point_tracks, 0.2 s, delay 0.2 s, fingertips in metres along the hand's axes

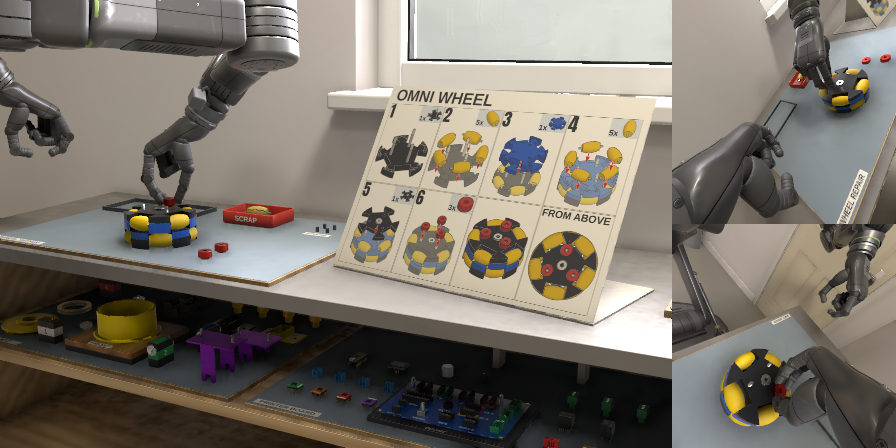R -280 -47 1483, 2 98 21, -98 -2 18, 13, tips 15 33 124, 24 61 125, 6 61 124, -10 43 56, -22 42 51. L -513 -113 1530, 1 98 22, -85 12 -51, 14, tips 17 -27 106, 17 -67 108, 6 -44 74, -10 -40 66, -21 -39 60. Base. Camera 361, -1 -98 -22
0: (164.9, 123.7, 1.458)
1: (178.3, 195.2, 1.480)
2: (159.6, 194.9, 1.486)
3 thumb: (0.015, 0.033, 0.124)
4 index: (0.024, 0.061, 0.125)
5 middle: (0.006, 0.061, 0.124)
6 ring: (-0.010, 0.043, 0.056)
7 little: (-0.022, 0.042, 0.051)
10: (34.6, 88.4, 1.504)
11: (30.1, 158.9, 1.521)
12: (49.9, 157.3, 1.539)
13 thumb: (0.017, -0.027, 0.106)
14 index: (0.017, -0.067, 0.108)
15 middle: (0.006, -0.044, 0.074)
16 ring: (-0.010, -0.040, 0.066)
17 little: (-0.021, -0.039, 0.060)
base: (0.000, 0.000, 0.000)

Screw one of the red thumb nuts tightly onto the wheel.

0: (164.6, 123.3, 1.456)
1: (171.8, 195.4, 1.475)
2: (165.2, 193.8, 1.490)
3 thumb: (0.018, 0.045, 0.120)
4 index: (0.023, 0.055, 0.123)
5 middle: (0.006, 0.056, 0.122)
7 little: (-0.021, 0.041, 0.051)
10: (34.7, 88.4, 1.504)
11: (30.2, 158.9, 1.521)
12: (49.9, 157.3, 1.538)
